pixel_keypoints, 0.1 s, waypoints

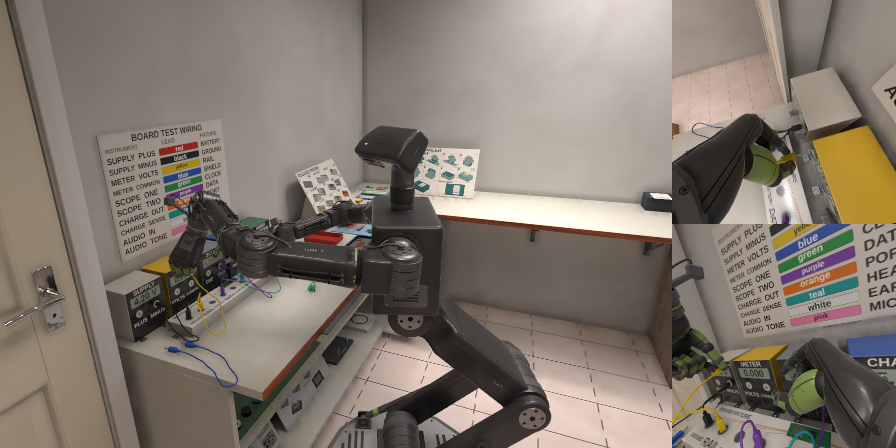R -369 107 1362, -56 66 -50, -82 -51 25, 12, tips 15 27 124, 15 66 126, 7 43 74, -10 40 66, -21 39 59. L -443 138 1215, -23 69 68, 28 -62 73, 2, tips 16 -34 124, 16 -57 125, 6 -45 63, -10 -43 56, -22 -42 51. Base. Camera 665, -2 -95 -32

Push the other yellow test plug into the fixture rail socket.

R410511500390553499380543501t500500500i500500500m500500500r500501499l500500500 L345529500347568497345573502t501491498i501508498m500500500r500501501l500500500 B500500500
